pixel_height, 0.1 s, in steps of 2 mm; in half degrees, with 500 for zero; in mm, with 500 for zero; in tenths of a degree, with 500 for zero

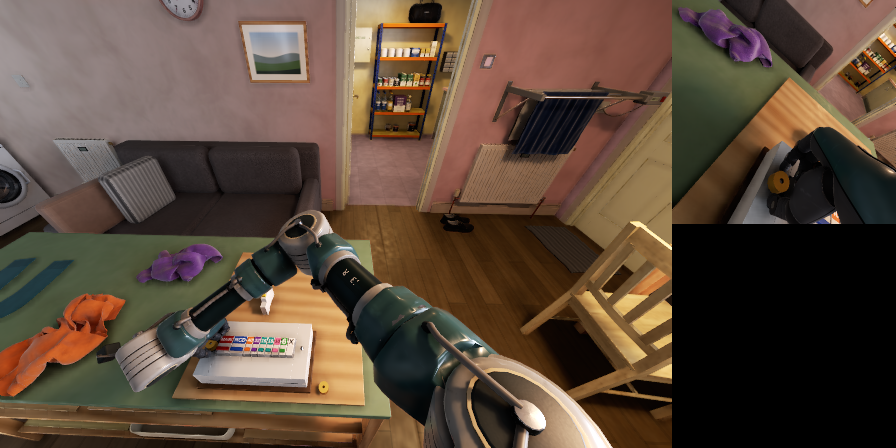R -319 596 256, 1 100 1, -2 -1 100, 17, tips 15 25 125, 15 69 125, 7 43 74, -10 40 66, -21 39 60. Base. Camera 1491, 0 62 78, 100 0 0

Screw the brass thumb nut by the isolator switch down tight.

R209342448500472500499t499500500i500499500m499499499r500500500l501500500 B500500500
